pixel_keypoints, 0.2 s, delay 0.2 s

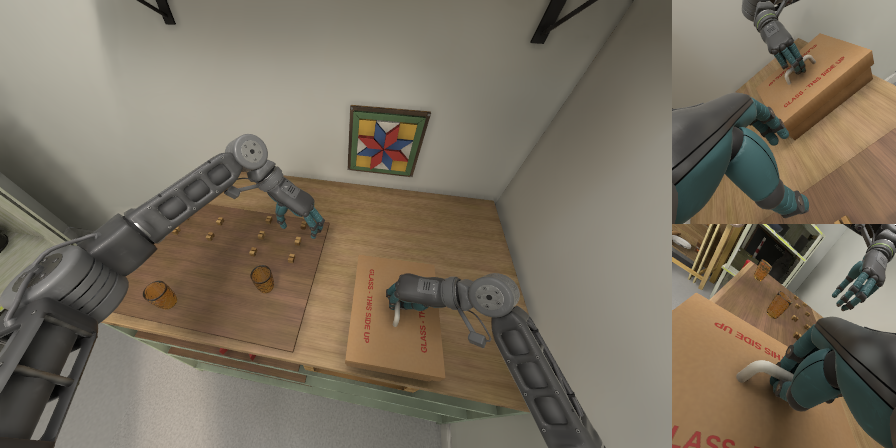R 149 197 624, -22 52 83, -91 -42 2, 0, tips 17 46 122, 24 52 125, 7 48 123, -10 38 58. L -96 11 658, -1 64 77, -96 -22 17, 70, tips 15 -4 124, 24 -89 126, 6 -89 125, -10 -40 66. Base. Camera 1572, 0 -64 -76

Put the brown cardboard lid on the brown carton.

R583596501573627500545608502t498464503i500536500m499535503r500501506 L457455500447499499478510501t500500500i500500500m500499500r500500499 B500500500
